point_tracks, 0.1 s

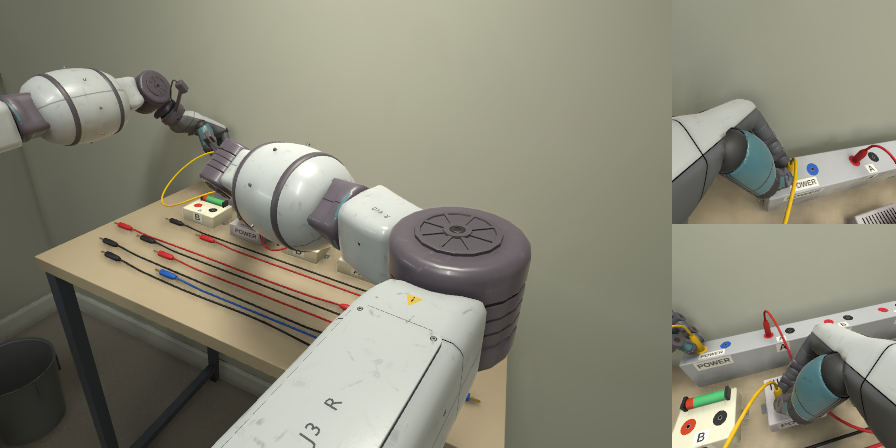R -206 -28 891, -49 46 74, 77 -18 61, 0, tips 20 44 153, 25 67 156, 9 56 79. L -291 -155 1019, 43 90 11, -38 29 -88, 0, tips 19 -46 153, 24 -70 156, 9 -56 78. Base. Camera 483, 11 -87 -48
0: (265.5, 183.7, 0.802)
1: (243.7, 211.9, 0.884)
2: (251.4, 210.6, 0.897)
3: (0.020, 0.044, 0.153)
4: (0.025, 0.067, 0.156)
5: (0.009, 0.056, 0.079)
10: (205.9, 124.1, 1.006)
11: (224.4, 165.9, 1.010)
12: (229.1, 164.7, 1.027)
13: (0.019, -0.046, 0.153)
14: (0.024, -0.070, 0.156)
15: (0.009, -0.056, 0.078)
base: (0.000, 0.000, 0.000)

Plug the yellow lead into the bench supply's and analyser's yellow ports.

0: (265.2, 185.1, 0.805)
1: (243.4, 213.2, 0.887)
2: (251.3, 211.8, 0.900)
3: (0.022, 0.050, 0.151)
4: (0.026, 0.063, 0.154)
5: (0.009, 0.055, 0.085)
10: (206.1, 125.7, 1.009)
11: (224.4, 167.5, 1.012)
12: (229.1, 166.3, 1.030)
13: (0.019, -0.045, 0.153)
14: (0.024, -0.070, 0.155)
15: (0.009, -0.056, 0.079)
